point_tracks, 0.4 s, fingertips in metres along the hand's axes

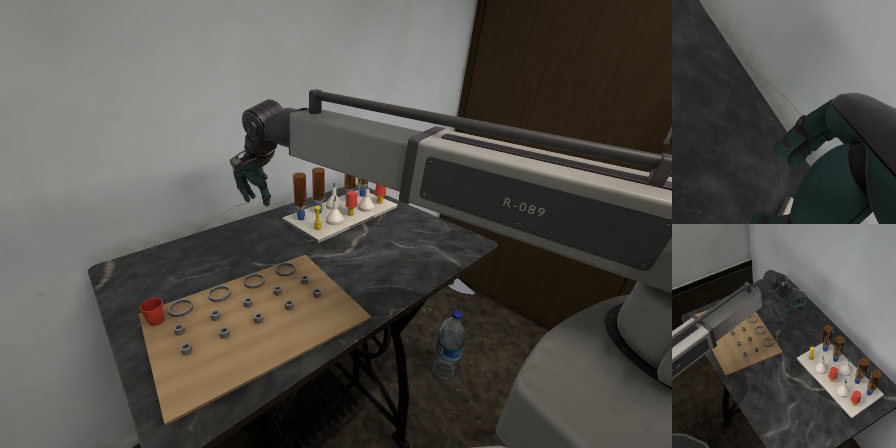R -197 -65 841, 19 80 57, -76 -25 60, 50, tips 15 15 122, 23 81 123, 6 80 123, -8 31 79, -18 32 70. Base. Camera 499, 1 -88 -48
0: (239.2, 153.4, 0.772)
1: (265.1, 200.1, 0.820)
2: (247.7, 194.4, 0.862)
3 thumb: (0.015, 0.015, 0.122)
4 index: (0.023, 0.081, 0.123)
5 middle: (0.006, 0.080, 0.123)
6 ring: (-0.008, 0.031, 0.079)
7 little: (-0.018, 0.032, 0.070)
base: (0.000, 0.000, 0.000)

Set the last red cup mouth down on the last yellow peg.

0: (225.8, 167.9, 0.743)
1: (243.0, 221.3, 0.770)
2: (223.5, 215.3, 0.808)
6 ring: (-0.008, 0.031, 0.078)
7 little: (-0.018, 0.032, 0.071)
